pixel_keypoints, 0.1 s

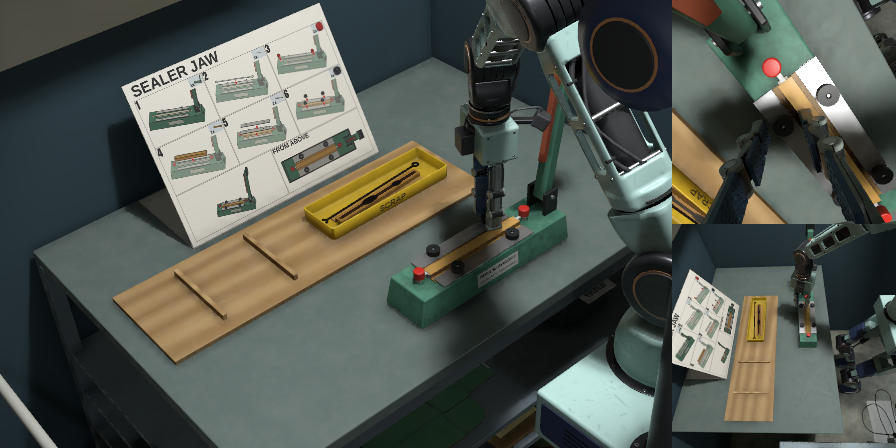R 247 -23 1732, 8 79 61, 28 57 -77, 36. Base. Camera 1151, -8 -79 -61

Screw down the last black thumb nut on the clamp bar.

R650381498 B500500500
